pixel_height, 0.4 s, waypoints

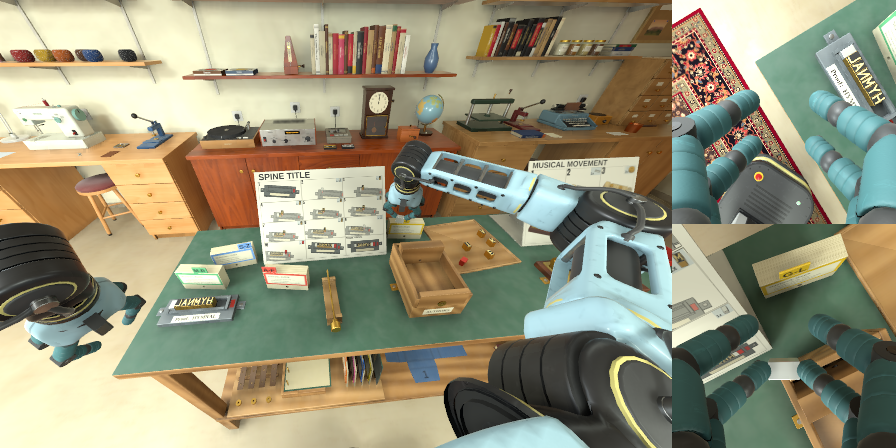R 198 390 548, 17 88 44, 94 -1 -34, 32, tips 19 -24 131, 19 24 131, -19 17 131, -19 -18 130. L -382 359 181, -42 88 21, 45 0 90, 32, tips 19 24 131, 19 -24 131, -19 -24 131, -19 24 131. Base. Head -30 39. Camera 580, 0 63 78, 100 0 0

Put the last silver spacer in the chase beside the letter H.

R358200239499445500501t500500500i500500499m500485495r500514494 L101324221500500500499i500500500m500500500r500500500 B500500500
